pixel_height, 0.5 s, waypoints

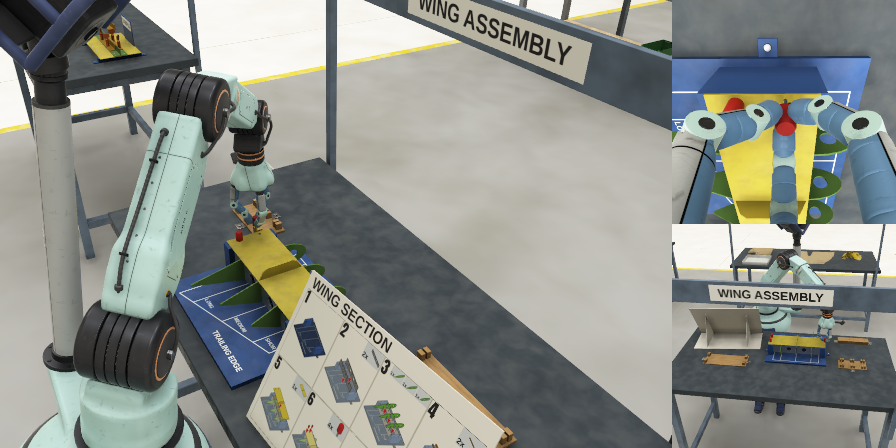R -182 816 1278, -1 100 0, 100 1 0, 8, tips 0 -10 146, 10 6 146, -12 7 147. Base. Camera 939, 0 54 84, 100 -1 0

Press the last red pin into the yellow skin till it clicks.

R257218124499500499510t500522487i473484479m530482477 B500500500
